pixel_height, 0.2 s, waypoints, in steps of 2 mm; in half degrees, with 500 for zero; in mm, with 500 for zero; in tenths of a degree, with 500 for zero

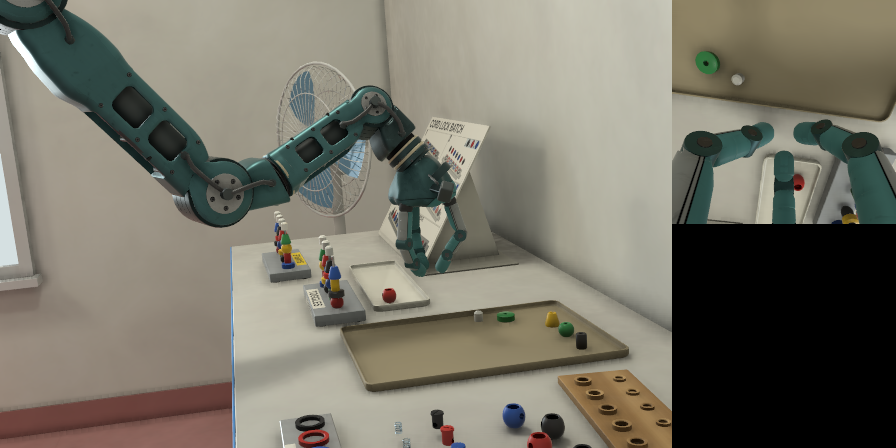R 112 290 1186, 1 100 1, -97 1 24, 21, tips 0 -19 152, 16 9 152, -16 9 152. Base. Camera 1163, -2 18 98, 100 9 0

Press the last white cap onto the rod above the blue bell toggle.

R449273428501534499500t500499500i500500500m500500500 B501500500
